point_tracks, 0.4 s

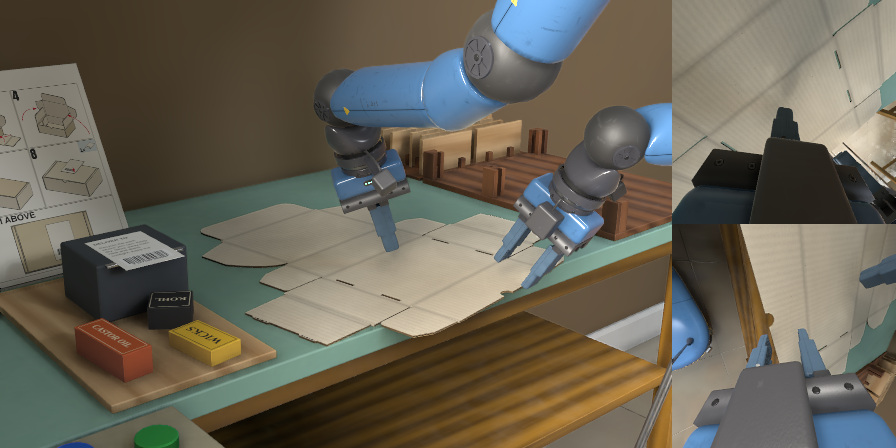R 242 54 1206, -39 70 60, -64 -68 36, 40. L 75 22 1286, 30 83 48, 95 -32 -4, 0. Base. Camera 466, 0 -95 -32
0: (567.9, 199.4, 1.134)
1: (534.6, 280.0, 1.195)
2: (502.1, 248.6, 1.217)
10: (364.2, 165.4, 1.229)
11: (395.0, 236.1, 1.286)
12: (381.5, 240.6, 1.287)
base: (0.000, 0.000, 0.000)

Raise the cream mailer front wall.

0: (556.6, 218.2, 1.150)
1: (524.1, 296.8, 1.210)
2: (492.3, 265.5, 1.232)
10: (365.5, 183.8, 1.234)
11: (396.3, 253.8, 1.290)
12: (382.5, 258.3, 1.291)
